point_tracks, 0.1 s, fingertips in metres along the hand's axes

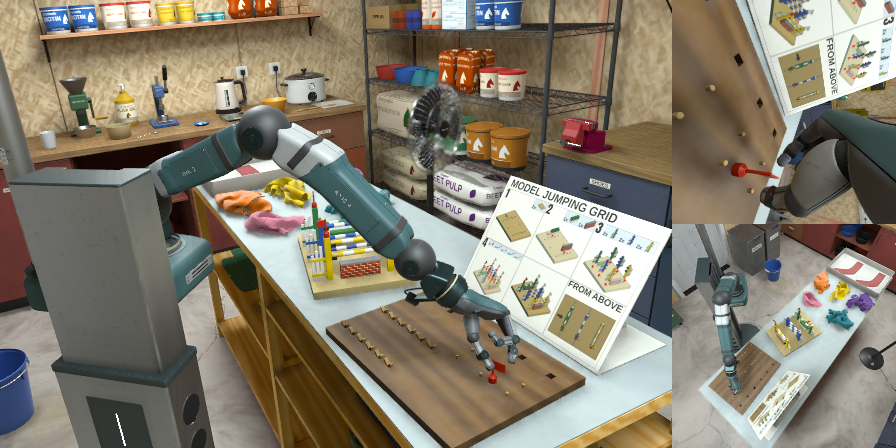R 296 244 986, 24 95 -22, 95 -18 26, 17, tips 15 24 125, 15 69 125, 7 44 74. Base. Camera 684, -7 -93 -37
0: (479.3, 293.4, 1.012)
1: (489.9, 360.8, 0.981)
2: (507.8, 355.8, 0.991)
3 thumb: (0.015, 0.024, 0.125)
4 index: (0.015, 0.069, 0.125)
5 middle: (0.007, 0.044, 0.074)
base: (0.000, 0.000, 0.000)

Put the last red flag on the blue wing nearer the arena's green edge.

0: (479.1, 296.5, 1.014)
1: (489.8, 363.8, 0.984)
2: (507.5, 358.8, 0.994)
5 middle: (0.006, 0.044, 0.073)
